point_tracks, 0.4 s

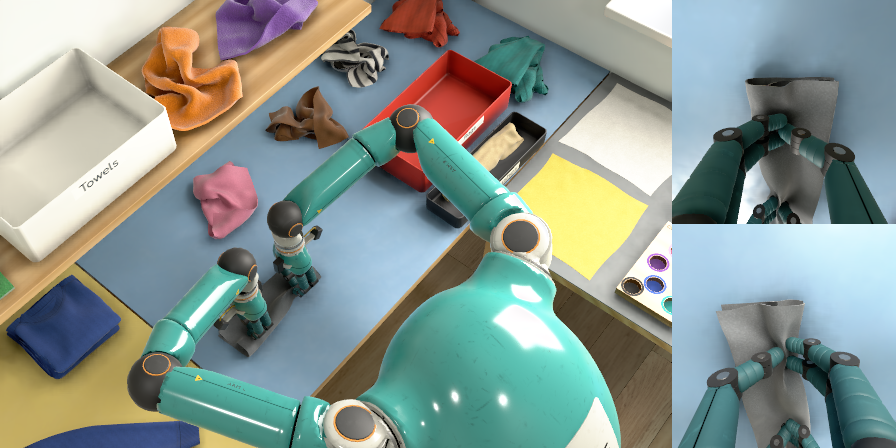R -84 128 1860, 5 59 81, 75 51 -42, 1, tips 0 -9 144, 12 9 145, -12 8 145. L -173 213 1807, 4 57 82, -75 -52 40, 0, tips 0 3 143, 12 -5 145, -12 -5 145. Base. Camera 1614, -4 -57 -82
0: (290.3, 251.6, 1.763)
1: (292.0, 280.5, 1.864)
2: (299.0, 285.7, 1.855)
3: (0.000, -0.009, 0.144)
4: (0.012, 0.009, 0.145)
5: (-0.012, 0.008, 0.145)
10: (244.1, 296.6, 1.708)
11: (248.1, 322.9, 1.811)
12: (255.0, 328.4, 1.803)
13: (0.000, 0.003, 0.143)
14: (0.012, -0.005, 0.145)
15: (-0.012, -0.005, 0.145)
base: (0.000, 0.000, 0.000)

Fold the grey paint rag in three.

0: (290.0, 251.4, 1.763)
1: (289.2, 278.3, 1.868)
2: (301.4, 287.3, 1.853)
3: (0.000, -0.017, 0.146)
4: (0.012, 0.017, 0.147)
5: (-0.012, 0.017, 0.147)
10: (243.1, 295.5, 1.706)
11: (246.0, 321.0, 1.810)
12: (255.2, 328.3, 1.799)
13: (0.000, 0.012, 0.146)
14: (0.012, -0.012, 0.147)
15: (-0.012, -0.011, 0.147)
